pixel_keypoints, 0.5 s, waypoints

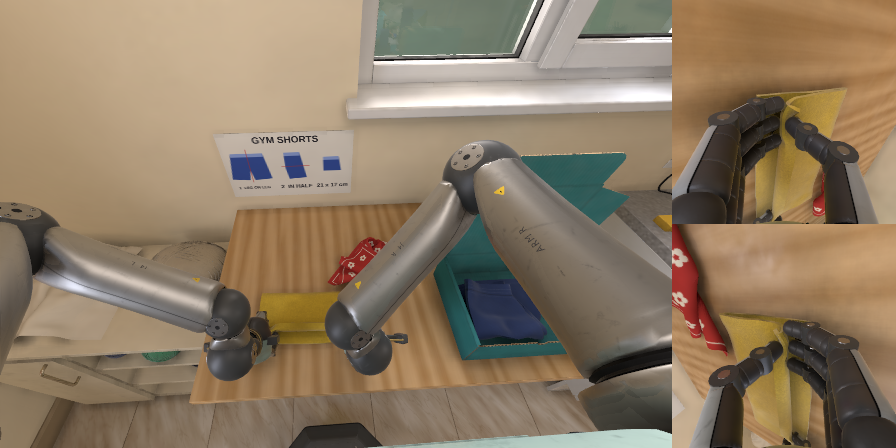R 49 260 685, -2 23 97, 4 97 -23, 4, tips 0 -10 144, 23 8 146, 0 12 147, -23 9 146. L -174 267 681, -2 23 97, -5 -97 22, 4, tips 0 10 144, 23 -9 146, 0 -12 147, -23 -8 146. Base. Camera 715, 0 -66 -75

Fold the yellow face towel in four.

R524659498518647497520671485t500493501i500508501m500506500r500508500 L415665498429653496429676485t500507501i500493501m500496500r500493501 B500500500
